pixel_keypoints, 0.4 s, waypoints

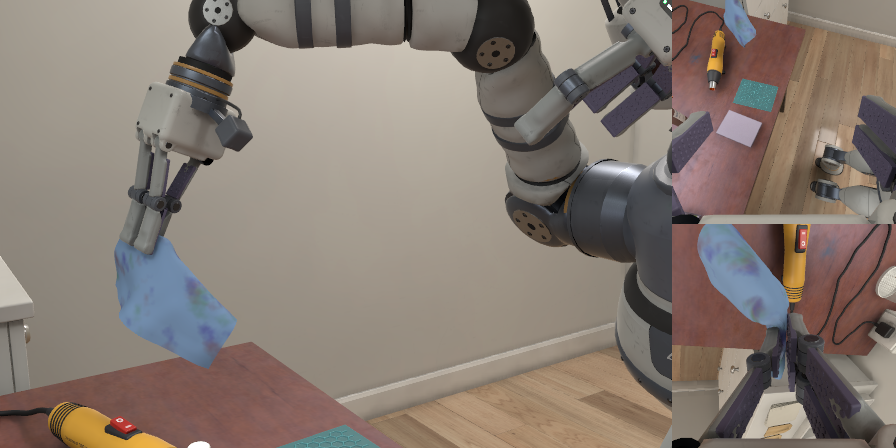R -192 10 755, -34 94 5, -58 -17 -79, 5. L 178 -77 577, -52 56 64, 66 -20 72, 120. Camera 1130, -1 -98 -20

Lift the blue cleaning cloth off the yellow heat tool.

R367306599339459602325454609 L851180500762339500682367500
